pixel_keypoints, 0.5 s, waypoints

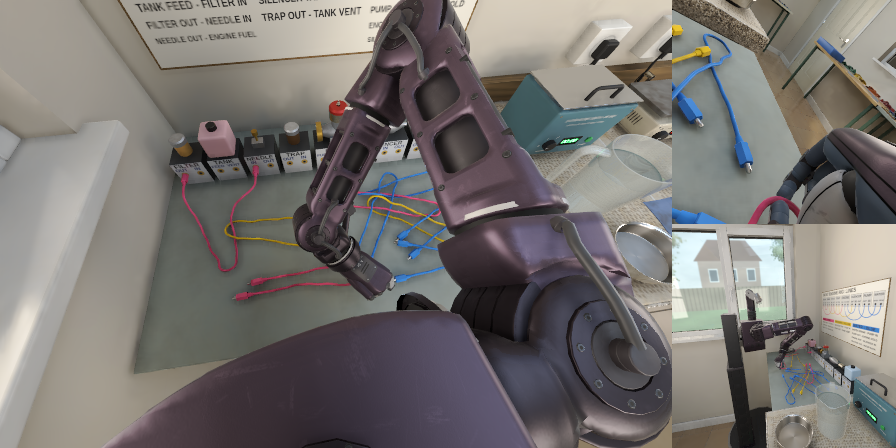R 80 120 496, 15 48 87, 82 42 -38, 0, tips 16 32 90, 16 45 92, 6 38 53, -9 36 47, -18 36 42. Base. Head -19 62. Camera 522, 0 -47 -88

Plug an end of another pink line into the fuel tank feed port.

R537557500517568531560606469t498460513i501543512m496550552r497548557l493548546 E501500
